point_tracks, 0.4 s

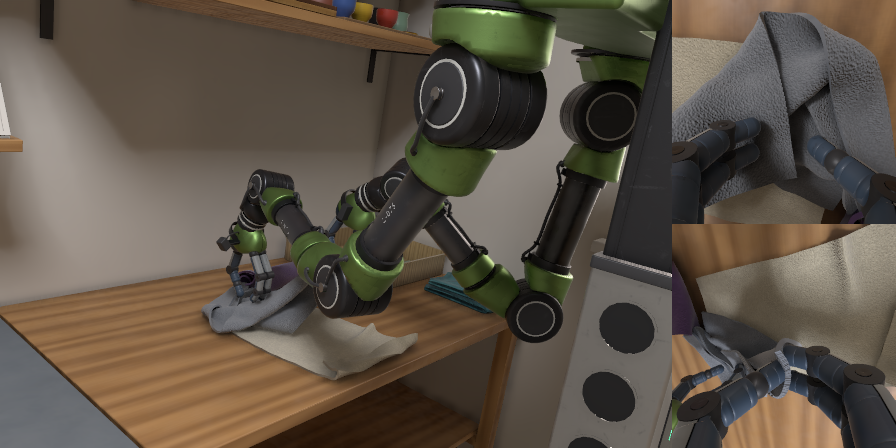R -2 76 1247, -37 86 35, 65 51 -56, 0, tips 0 -5 142, 12 6 144, -12 6 145. L -187 146 1299, 0 99 12, -77 -8 64, 37, tips 0 28 146, 12 -27 147, -12 -27 147. Base. Camera 533, 13 -96 -23
0: (356.5, 209.5, 1.205)
1: (330.9, 257.3, 1.253)
2: (337.2, 262.6, 1.241)
3: (0.000, -0.005, 0.142)
4: (0.012, 0.006, 0.144)
5: (-0.012, 0.006, 0.145)
10: (246.9, 235.6, 1.285)
11: (238.8, 288.9, 1.318)
12: (256.9, 292.9, 1.281)
13: (0.000, 0.028, 0.146)
14: (0.012, -0.027, 0.147)
15: (-0.012, -0.027, 0.147)
base: (0.000, 0.000, 0.000)

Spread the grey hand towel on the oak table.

0: (353.8, 218.1, 1.212)
1: (328.4, 265.3, 1.260)
2: (334.7, 270.6, 1.249)
3: (0.000, 0.012, 0.133)
4: (0.012, -0.008, 0.137)
5: (-0.012, -0.009, 0.137)
10: (246.6, 247.4, 1.293)
11: (238.5, 300.0, 1.326)
12: (256.7, 304.5, 1.289)
